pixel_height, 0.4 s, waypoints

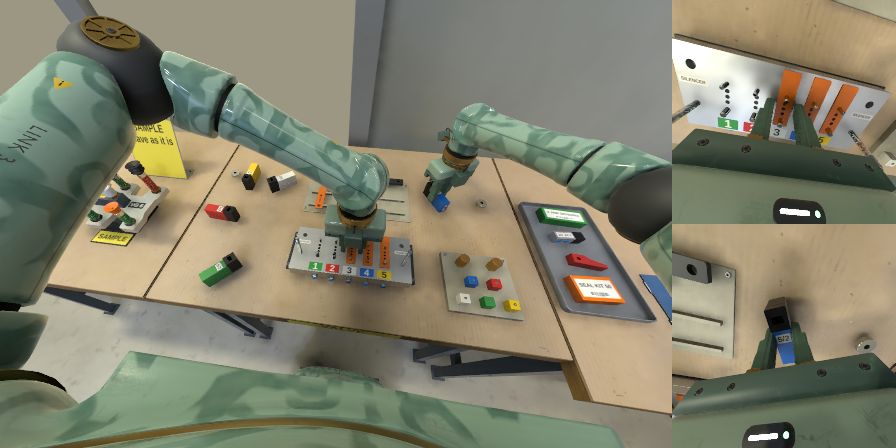R 283 468 428, 0 100 0, 94 0 34, 21. L 36 446 250, 0 100 1, 99 0 -13, 28. Base. Camera 496, 0 82 58, 100 0 0

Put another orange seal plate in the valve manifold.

R429193070500511500479 L345226081499500501505 B500500500
